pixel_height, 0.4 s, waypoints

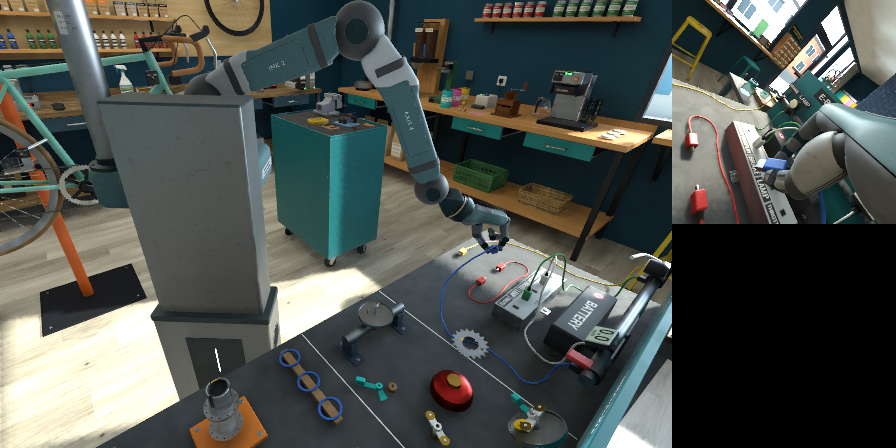R 405 455 705, 36 93 -4, 92 -36 -12, 4, tips 16 32 124, 16 58 125, 7 45 63. Base. Camera 597, 1 49 87, 100 -2 0

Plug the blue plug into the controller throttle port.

R494246142500500500496t501512496i502489496m500500500 B559497450
